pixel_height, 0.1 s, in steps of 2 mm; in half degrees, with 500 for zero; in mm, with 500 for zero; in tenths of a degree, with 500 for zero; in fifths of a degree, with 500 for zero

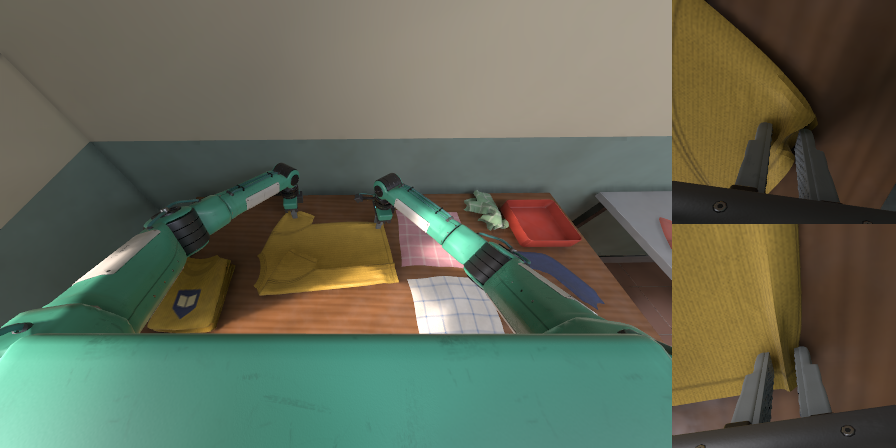R 169 743 532, -1 100 0, -9 0 100, 18. L -172 742 584, 0 100 1, -9 -1 100, 20. Base. Head 0 54. Camera 1537, 0 81 58, 100 0 0

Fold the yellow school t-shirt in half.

R377223396500500500497 L294213396499500500497 B500500500
